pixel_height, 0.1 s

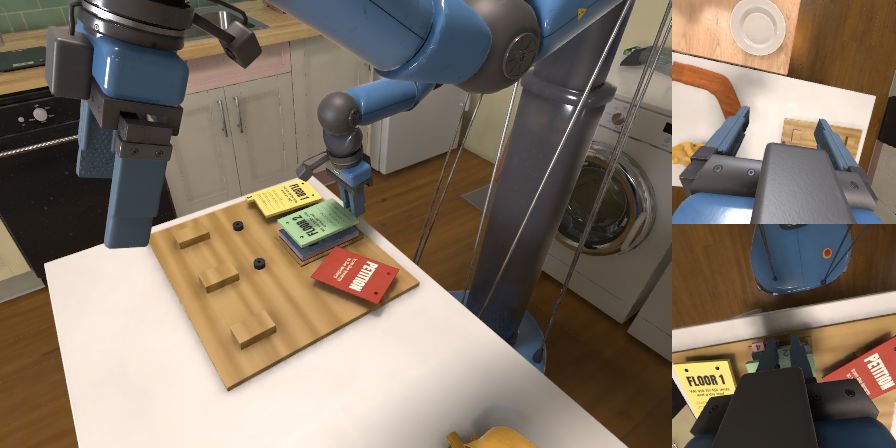R 35 547 755, 15 98 10, 56 0 -83, 20. L -178 194 287, -34 92 -18, -56 -5 83, 94. Base. Camera 612, 0 62 79, 100 1 0

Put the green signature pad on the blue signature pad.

R353207062500500500480 L110193418 B500500500
